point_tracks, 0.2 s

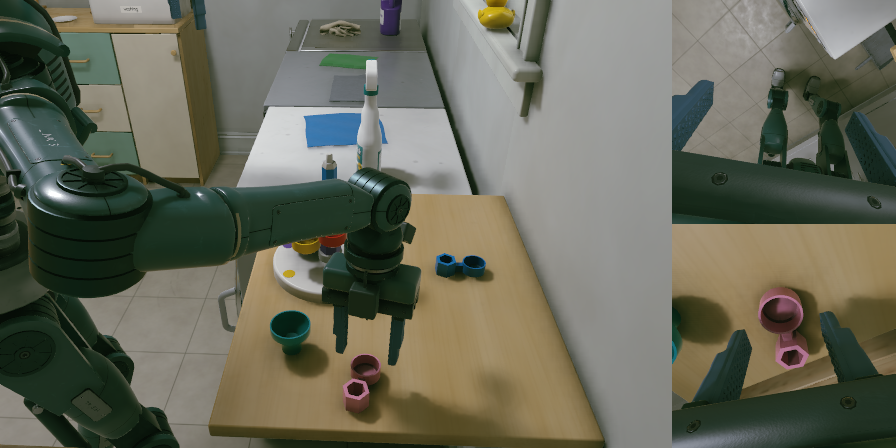R 40 159 704, -3 89 45, 95 16 -26, 58. L -305 -425 1127, 1 84 55, 61 43 -67, 110. Base. Camera 573, 0 -84 -55
0: (371.5, 266.7, 0.650)
1: (337.5, 340.0, 0.715)
2: (396.1, 353.4, 0.694)
10: (177.1, -48.1, 1.061)
11: (200.6, 22.5, 1.084)
12: (173.7, 11.0, 1.171)
base: (0.000, 0.000, 0.000)

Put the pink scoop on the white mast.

0: (371.3, 269.4, 0.654)
1: (337.5, 342.2, 0.718)
2: (395.9, 355.4, 0.698)
10: (177.2, -48.1, 1.061)
11: (200.6, 22.5, 1.084)
12: (173.8, 11.0, 1.171)
